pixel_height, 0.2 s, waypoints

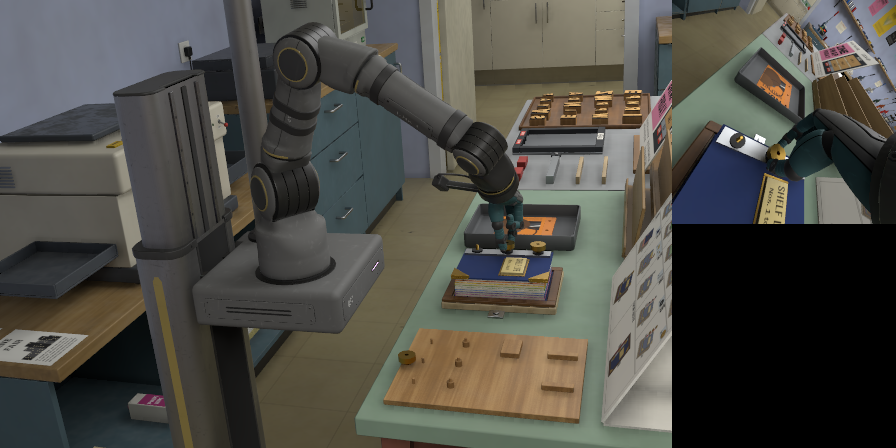R 233 516 1263, -1 100 0, 60 1 80, 10, tips 12 23 104, 13 54 105, 6 37 56. Base. Camera 588, -3 34 94, 99 10 0

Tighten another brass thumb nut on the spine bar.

R506241072500576499490t503514496i501488496m500500499 B500500500
